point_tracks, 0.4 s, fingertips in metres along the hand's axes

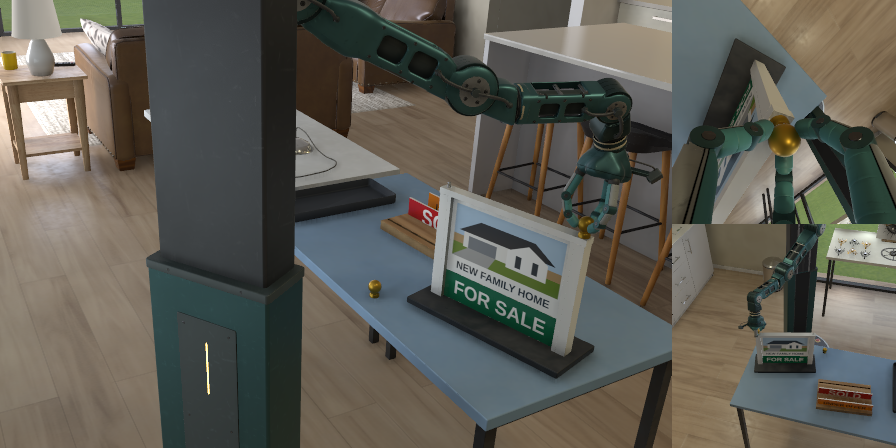R 482 -1 1434, -23 95 22, -69 0 -73, 24, tips 0 -20 150, 18 10 151, -17 10 151. Base. Camera 890, 3 -91 -41
0: (605.0, 162.4, 1.408)
1: (590.6, 222.7, 1.450)
2: (580.5, 222.6, 1.418)
3 thumb: (0.000, -0.020, 0.150)
4 index: (0.018, 0.010, 0.151)
5 middle: (-0.017, 0.010, 0.151)
base: (0.000, 0.000, 0.000)

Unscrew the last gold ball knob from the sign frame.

0: (589.3, 158.7, 1.415)
1: (581.2, 219.8, 1.453)
2: (590.8, 222.9, 1.412)
3 thumb: (0.000, 0.010, 0.131)
4 index: (-0.021, -0.011, 0.118)
5 middle: (0.021, -0.012, 0.118)
